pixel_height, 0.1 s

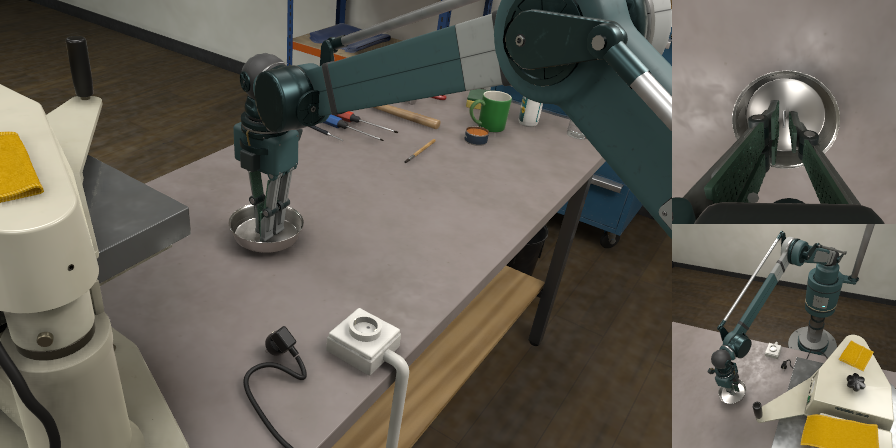R -102 701 1077, 0 100 0, -80 0 60, 15. Camera 739, 3 54 84, 100 -5 0

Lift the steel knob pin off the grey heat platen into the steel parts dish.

R266223039500500500503
